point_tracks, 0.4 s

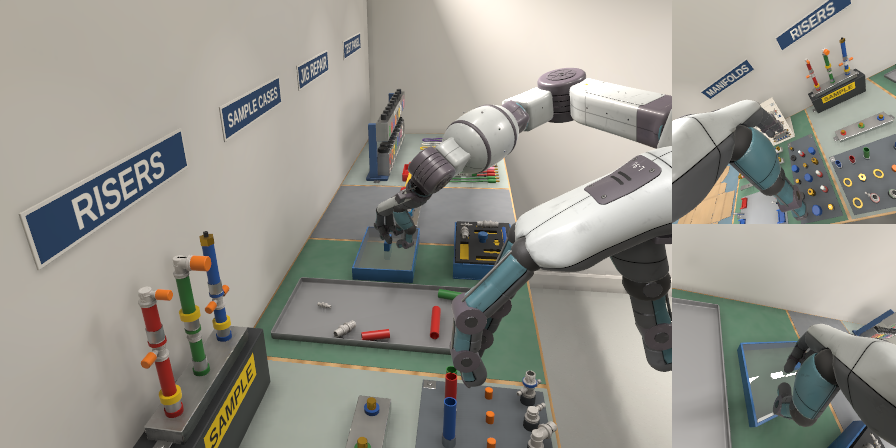R 156 55 1381, 10 91 39, -59 -27 76, 9, tips 24 37 133, 26 79 135, 9 54 93. L 178 98 409, 6 91 42, 100 -2 -9, 119, tips 22 14 152, 30 -130 154, 6 -130 154. Base. Camera 714, -6 -91 -41
0: (392.3, 201.3, 1.334)
1: (398.7, 245.7, 1.370)
2: (391.1, 242.4, 1.392)
3: (0.024, 0.037, 0.133)
4: (0.026, 0.079, 0.135)
5: (0.009, 0.054, 0.093)
10: (586.4, 207.3, 0.359)
11: (659.1, 349.8, 0.403)
12: (473.2, 350.3, 0.415)
13: (0.022, 0.014, 0.152)
14: (0.030, -0.130, 0.154)
15: (0.006, -0.130, 0.154)
base: (0.000, 0.000, 0.000)

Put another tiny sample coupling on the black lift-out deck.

0: (357.3, 215.2, 1.276)
1: (365.4, 260.1, 1.318)
2: (355.3, 257.8, 1.333)
3: (0.024, 0.036, 0.134)
5: (0.009, 0.054, 0.092)
10: (587.3, 206.9, 0.359)
11: (659.7, 349.3, 0.403)
12: (473.9, 349.6, 0.415)
